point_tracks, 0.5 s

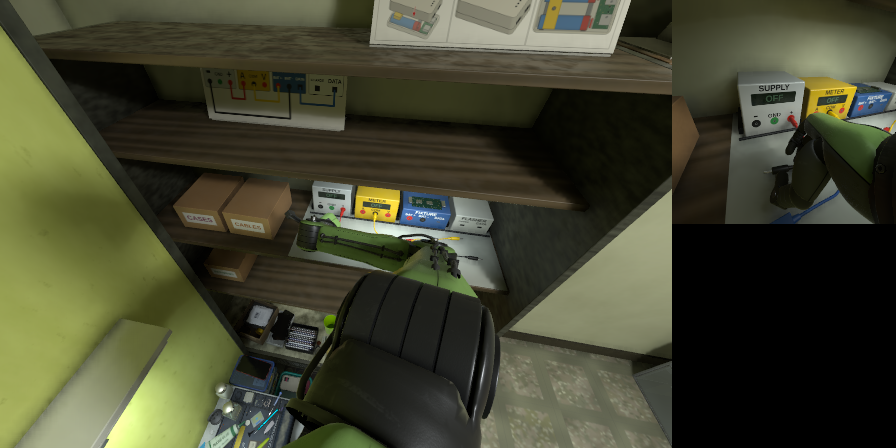R -56 20 863, -31 31 90, 72 -54 43, 16, tips 17 25 106, 17 69 108, 6 44 74, -10 40 66. Base. Head -63 45. Camera 1610, 0 -71 -71
0: (328.5, 217.2, 0.755)
1: (314.4, 231.9, 0.855)
2: (322.4, 226.0, 0.870)
3: (0.017, 0.025, 0.106)
4: (0.017, 0.069, 0.108)
5: (0.006, 0.044, 0.074)
6: (-0.010, 0.040, 0.066)
base: (0.000, 0.000, 0.000)
head: (-1.093, 0.787)

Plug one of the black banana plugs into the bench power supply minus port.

0: (331.5, 221.7, 0.790)
1: (317.5, 236.2, 0.888)
2: (325.2, 230.7, 0.904)
5: (0.006, 0.043, 0.074)
6: (-0.010, 0.040, 0.065)
head: (-1.091, 0.786)
